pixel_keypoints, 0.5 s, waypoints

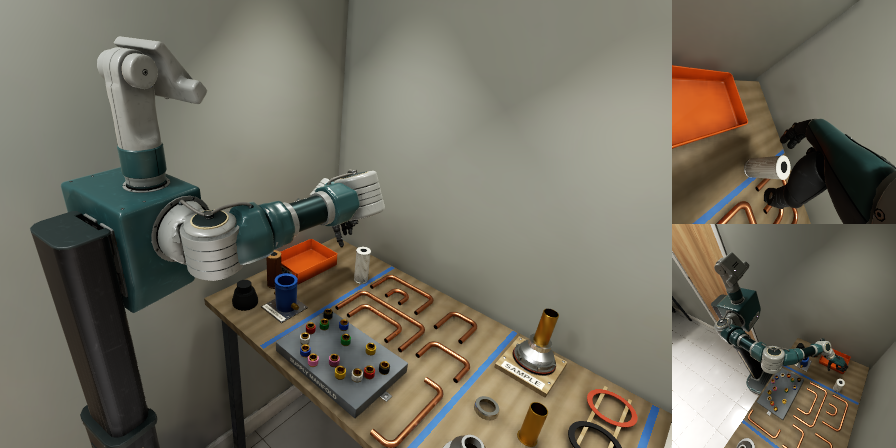R 28 43 1395, 24 90 37, 25 -43 87, 70, tips 15 4 125, 24 89 126, 6 89 126, -10 40 66, -22 39 60. Base. Camera 1711, 5 -88 -47

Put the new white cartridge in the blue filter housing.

R518477516522535513529515517t500500500i500500500m500500500r500500500l500500500 B500500500
